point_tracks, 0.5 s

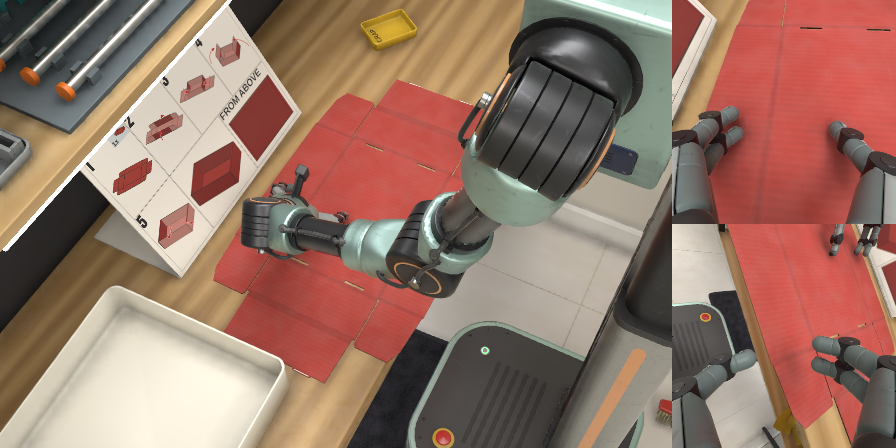R 275 -74 1435, -64 50 58, -62 -78 -2, 53, tips 0 -35 133, 12 34 134, -12 34 134. L -40 -33 1457, 29 -14 95, 90 37 -23, 92, tips 0 57 145, 12 -54 146, -12 -51 146. Base. Camera 1202, -5 -56 -82
0: (545.7, 143.1, 1.365)
1: (504.3, 197.1, 1.436)
2: (478.7, 164.8, 1.434)
3: (0.000, -0.035, 0.133)
4: (0.012, 0.034, 0.134)
5: (-0.012, 0.034, 0.134)
10: (289.2, 212.7, 1.344)
11: (340.9, 215.8, 1.445)
12: (284.7, 192.9, 1.470)
13: (0.000, 0.057, 0.145)
14: (0.012, -0.054, 0.146)
15: (-0.012, -0.051, 0.146)
base: (0.000, 0.000, 0.000)

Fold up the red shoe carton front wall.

0: (542.1, 141.8, 1.367)
1: (501.1, 196.0, 1.438)
2: (475.4, 163.6, 1.436)
3: (0.000, -0.036, 0.133)
10: (291.2, 217.5, 1.353)
11: (343.3, 221.5, 1.453)
12: (286.7, 198.6, 1.480)
13: (0.000, 0.055, 0.146)
15: (-0.012, -0.059, 0.147)
